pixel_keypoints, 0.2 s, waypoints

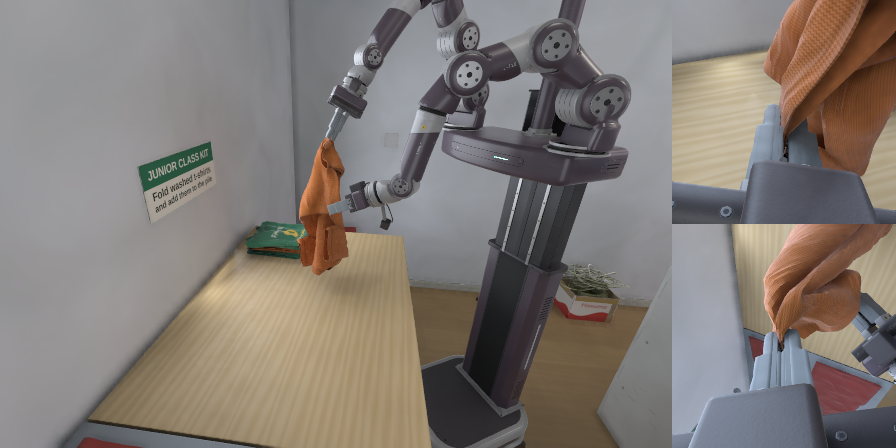R -13 -248 908, -45 87 20, 87 38 30, 3. L -6 -44 939, -81 25 53, 49 -23 84, 8. Base. Camera 647, 2 -91 -40

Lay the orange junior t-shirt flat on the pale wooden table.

R515306500493365500497368500 L537457491502476489497478479 B500500500
